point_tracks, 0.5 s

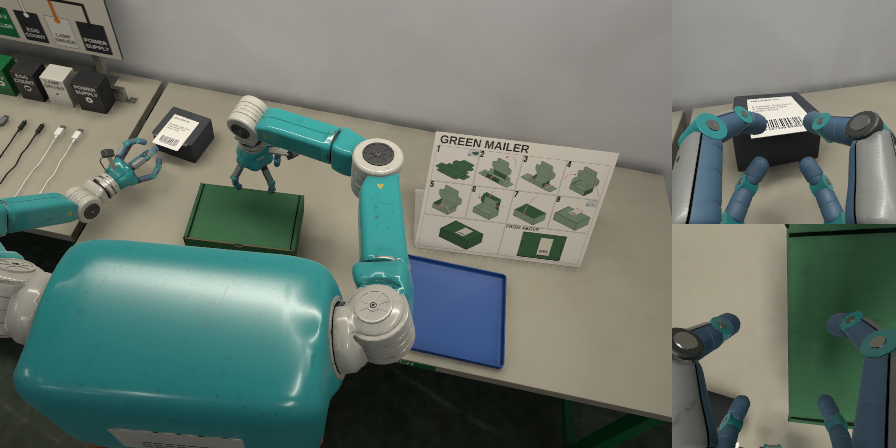R -185 -118 1270, -4 44 90, -79 53 -30, 92, tips 0 -53 123, 52 0 123, 0 52 123, -53 0 123. L -475 -184 1367, 58 -65 49, 61 -4 -79, 44, tips 0 29 122, 28 0 121, 0 -28 121, -28 0 121. Base. Camera 1983, 6 -57 -82
0: (252.1, 144.1, 1.162)
1: (276.5, 161.5, 1.286)
2: (237.1, 185.2, 1.253)
3: (0.000, -0.053, 0.123)
4: (0.052, 0.000, 0.123)
5: (0.000, 0.052, 0.123)
6: (-0.053, 0.000, 0.123)
10: (112.5, 179.6, 1.309)
11: (153.7, 149.0, 1.342)
12: (145.3, 152.8, 1.393)
13: (0.000, 0.029, 0.122)
14: (0.028, 0.000, 0.121)
15: (0.000, -0.028, 0.121)
16: (-0.028, 0.000, 0.121)
base: (0.000, 0.000, 0.000)

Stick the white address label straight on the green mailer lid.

0: (252.1, 144.1, 1.162)
1: (276.6, 161.5, 1.286)
2: (237.0, 185.3, 1.253)
3: (0.000, -0.054, 0.123)
4: (0.053, 0.000, 0.123)
5: (0.000, 0.053, 0.123)
6: (-0.054, 0.000, 0.123)
10: (122.1, 177.5, 1.331)
11: (161.3, 147.7, 1.369)
12: (154.3, 150.8, 1.410)
13: (0.000, 0.026, 0.122)
14: (0.025, 0.000, 0.122)
15: (0.000, -0.025, 0.122)
16: (-0.025, 0.000, 0.122)
